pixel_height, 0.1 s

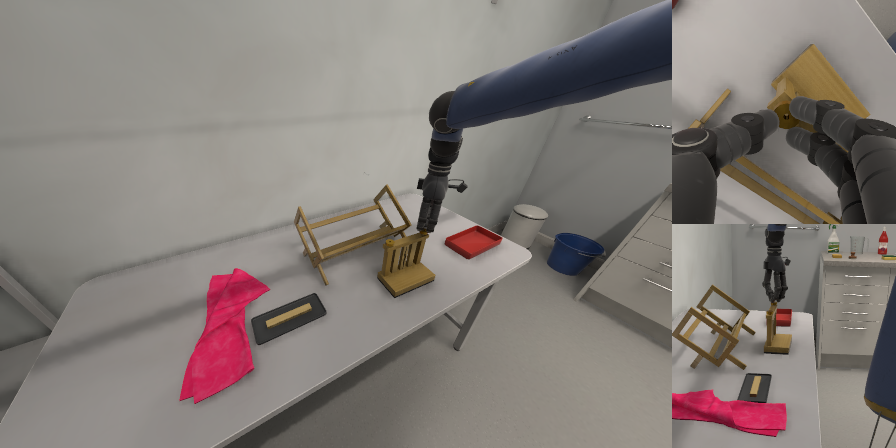R 297 401 631, 0 100 0, -36 0 -93, 7, tips 0 -16 177, 15 14 178, -15 13 178. Base. Camera 598, 0 53 85, 100 0 0

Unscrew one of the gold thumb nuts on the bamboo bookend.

R424225189501448500504t500500500i500503502m500506502 B500500500
